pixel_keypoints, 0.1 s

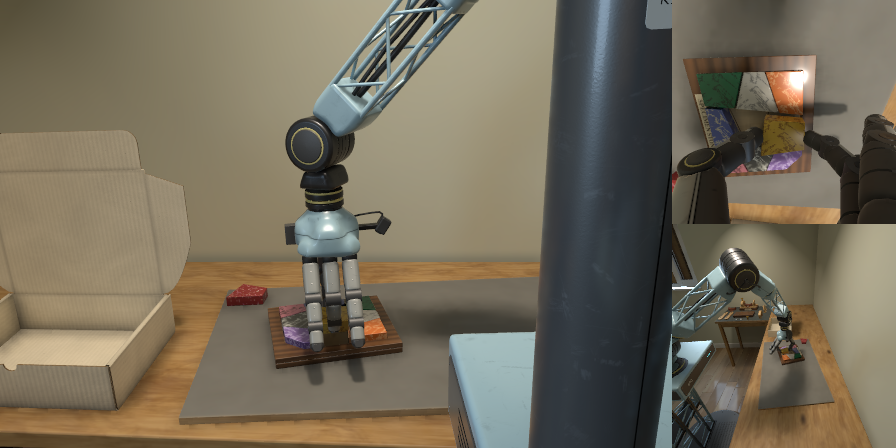R -7 141 1020, 6 96 29, 8 28 -96, 50, tips 0 -38 176, 30 109 170, 0 35 178, -30 107 171. Base. Camera 544, -5 -94 -33

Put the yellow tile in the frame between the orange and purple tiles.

R490524501493618494497639508t500514497i500500500m500478494r500501500 B500500500
